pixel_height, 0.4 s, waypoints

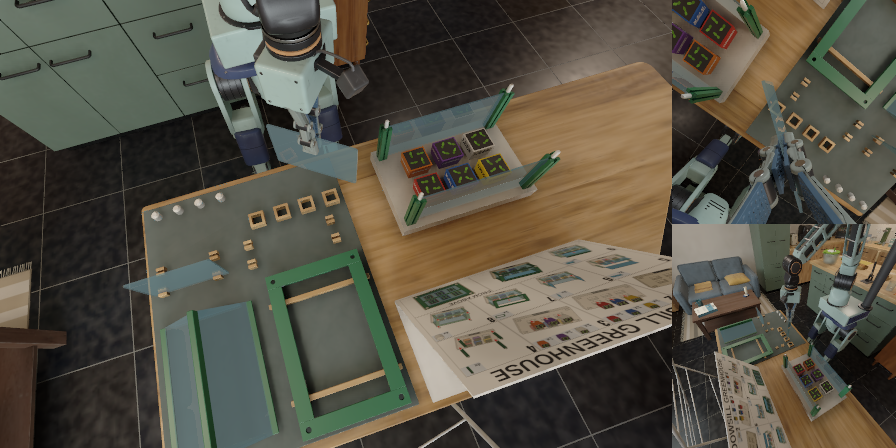R -60 435 323, -1 100 -1, -34 -1 -94, 2. Base. Camera 673, -4 93 37, 100 4 0

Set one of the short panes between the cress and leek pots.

R394104264500538500498
